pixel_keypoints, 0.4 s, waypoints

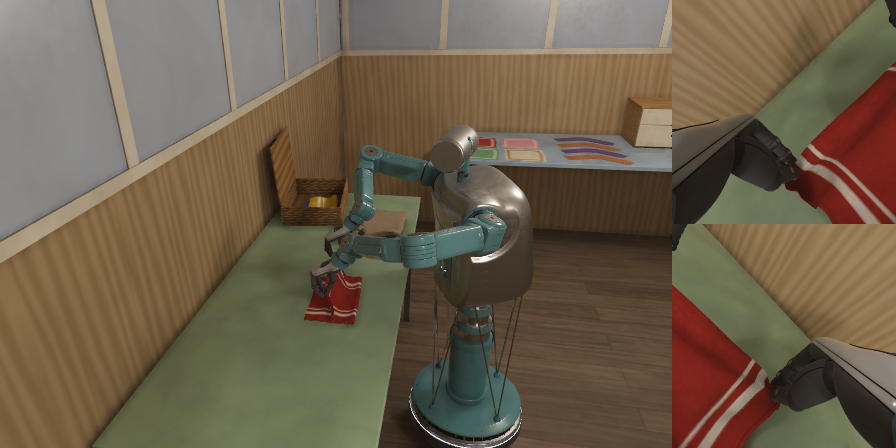R -4 124 1895, 0 90 43, -99 -5 10, 0, tips 15 38 125, 22 52 126, 6 51 126. L -43 229 1678, 0 90 44, 98 8 -17, 0, tips 15 -35 124, 21 -48 125, 4 -47 126. Base. Camera 1040, -3 -90 -43

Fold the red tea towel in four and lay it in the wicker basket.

R506499495508541495503541495t506539479i496473486m499487493 L495548493497594494492593494t505461480i497523487m502513491 B500500500
